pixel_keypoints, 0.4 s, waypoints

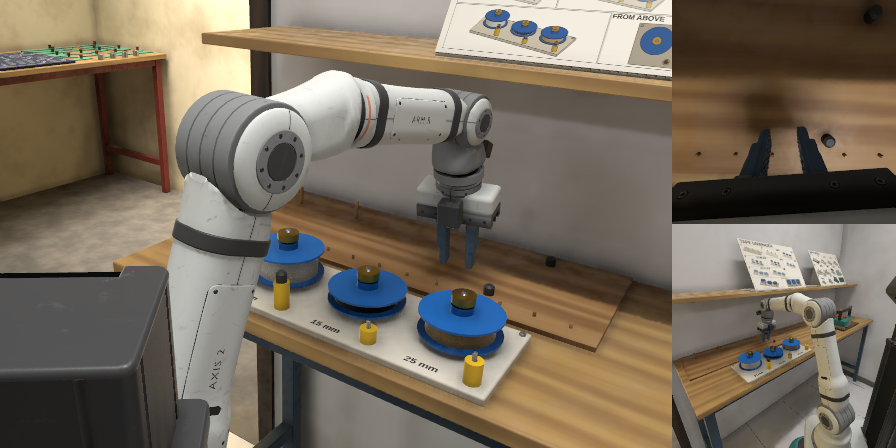R 184 49 938, 9 85 51, 88 18 -44, 29. Base. Camera 438, 3 -92 -38

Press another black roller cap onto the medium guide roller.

R714433554693523556724535554 B500500500
